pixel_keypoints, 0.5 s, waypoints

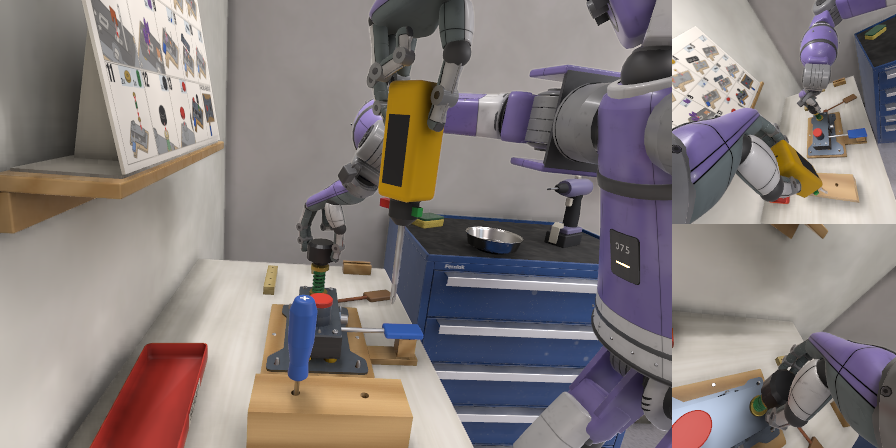R -27 46 758, -9 96 26, -73 -24 64, 53, tips 15 13 125, 24 81 126, 6 80 125, -10 40 61. L 72 -103 386, -8 97 24, 56 24 -79, 35, tips 17 -19 124, 25 -70 126, 7 -69 125, -10 -43 56. Base. Camera 403, 9 -96 -26

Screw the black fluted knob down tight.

R490439502502535547467536455t500500500m500500500r500500504 L593129501591333517562331486t505455482i496524492m498520491r500500500
